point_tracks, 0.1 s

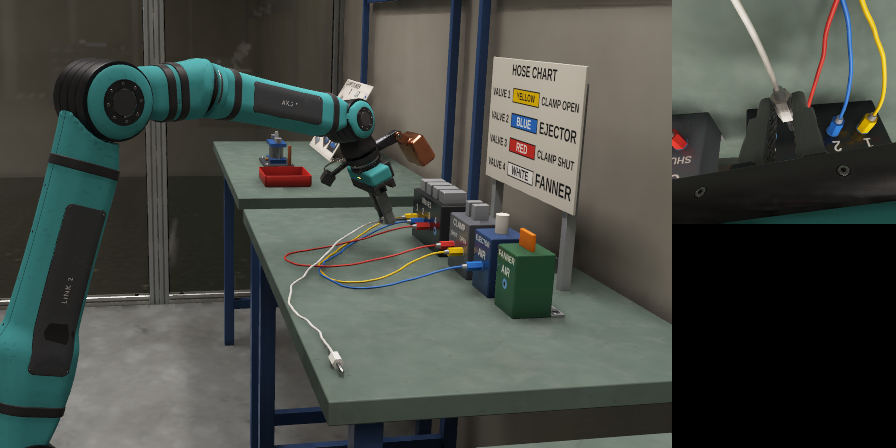R 106 -16 1768, 36 85 38, -41 -22 88, 16. Camera 463, 3 -97 -23
0: (365.7, 165.3, 1.722)
1: (389.7, 217.2, 1.753)
2: (381.8, 213.6, 1.784)

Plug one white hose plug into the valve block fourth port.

0: (378.6, 173.8, 1.734)
1: (401.8, 225.5, 1.760)
2: (398.9, 223.3, 1.779)
